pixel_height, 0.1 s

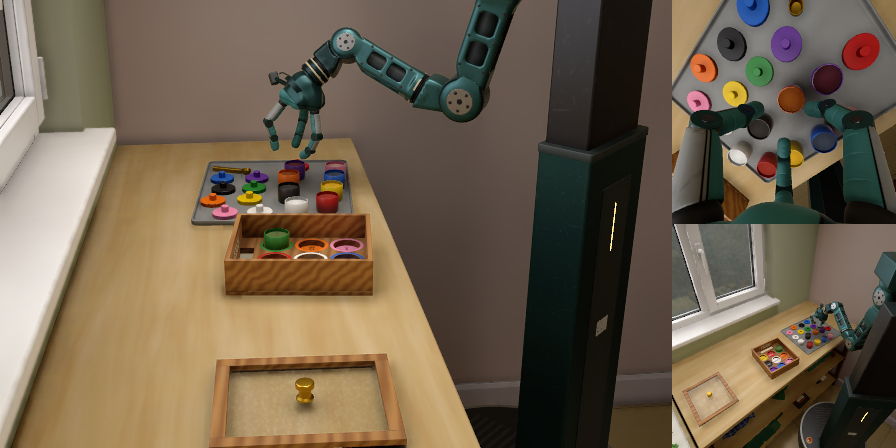R -94 607 1949, -22 97 2, 93 21 31, 55, tips 0 -35 152, 31 18 152, -31 18 152. Base. Camera 710, 0 37 93, 100 0 0

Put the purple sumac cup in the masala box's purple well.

R293142096498518504499t500501500i500500500m500500500 B500500500
